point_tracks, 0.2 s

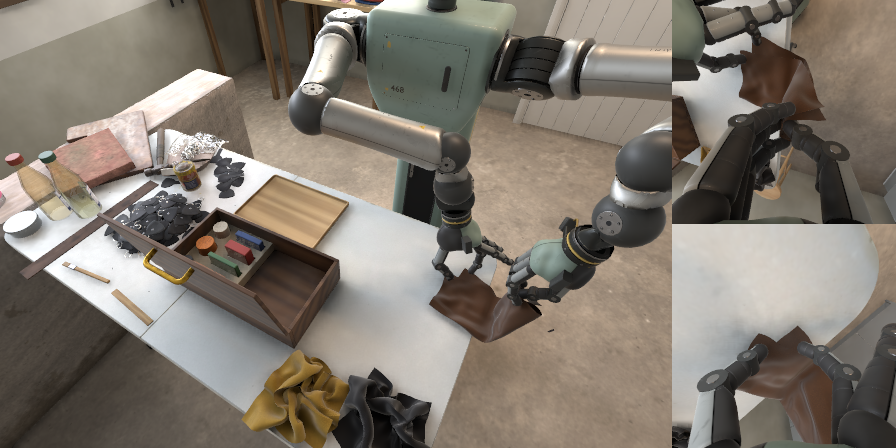R 293 109 835, 26 80 55, 96 -28 -5, 34, tips 0 -28 145, 23 102 129, 0 23 147, -23 102 129. L 344 123 665, -19 56 81, 84 52 -16, 0, tips 0 8 145, 23 3 144, 0 -8 150, -23 2 144. Base. Camera 729, -4 -67 -74
0: (456.7, 229.5, 0.769)
1: (449.3, 273.1, 0.837)
2: (471.7, 266.8, 0.834)
3: (0.000, -0.028, 0.145)
4: (0.023, 0.102, 0.129)
5: (0.000, 0.023, 0.147)
6: (-0.023, 0.102, 0.129)
10: (565.8, 258.6, 0.568)
11: (524.9, 292.5, 0.664)
12: (515.0, 286.5, 0.667)
13: (0.000, 0.008, 0.145)
14: (0.023, 0.003, 0.144)
15: (0.000, -0.008, 0.150)
16: (-0.023, 0.002, 0.144)
base: (0.000, 0.000, 0.000)

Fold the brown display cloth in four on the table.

0: (458.9, 229.4, 0.772)
1: (447.8, 273.4, 0.839)
2: (474.9, 268.7, 0.831)
3: (0.000, -0.035, 0.145)
4: (0.023, 0.103, 0.130)
5: (0.000, 0.024, 0.147)
6: (-0.023, 0.103, 0.129)
10: (565.8, 258.7, 0.568)
11: (525.1, 292.5, 0.664)
12: (515.1, 286.6, 0.667)
13: (0.000, -0.003, 0.140)
14: (0.023, 0.003, 0.145)
15: (0.000, 0.005, 0.144)
